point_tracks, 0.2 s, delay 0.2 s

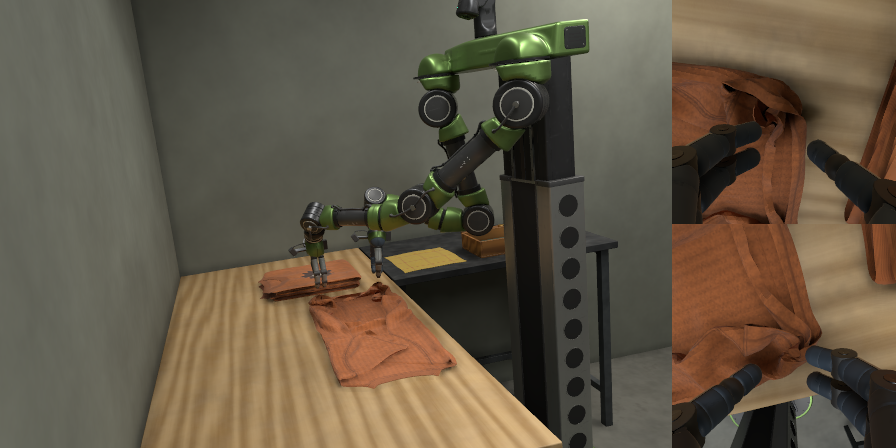R 138 155 1953, 4 98 18, -1 -18 98, 34, tips 0 -26 146, 12 25 147, -12 25 147. L -56 185 1918, 12 97 22, -23 -19 96, 35, tips 0 27 145, 12 -26 146, -12 -26 146. Base. Camera 646, -12 -97 -20
0: (375.9, 234.2, 1.931)
1: (377.4, 271.8, 1.927)
2: (376.1, 267.5, 1.980)
3: (0.000, -0.026, 0.146)
4: (0.012, 0.025, 0.147)
5: (-0.012, 0.025, 0.147)
10: (313.3, 244.3, 1.892)
11: (316.1, 277.4, 1.944)
12: (319.6, 282.1, 1.891)
13: (0.000, 0.027, 0.145)
14: (0.012, -0.026, 0.146)
15: (-0.012, -0.026, 0.146)
base: (0.000, 0.000, 0.000)

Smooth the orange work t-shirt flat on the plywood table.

0: (375.6, 231.3, 1.926)
1: (376.6, 269.0, 1.921)
2: (376.2, 264.7, 1.975)
3: (0.000, -0.027, 0.146)
4: (0.012, 0.025, 0.146)
5: (-0.012, 0.026, 0.147)
10: (312.8, 241.1, 1.889)
11: (315.9, 274.7, 1.940)
12: (319.4, 279.1, 1.887)
15: (-0.012, -0.026, 0.147)
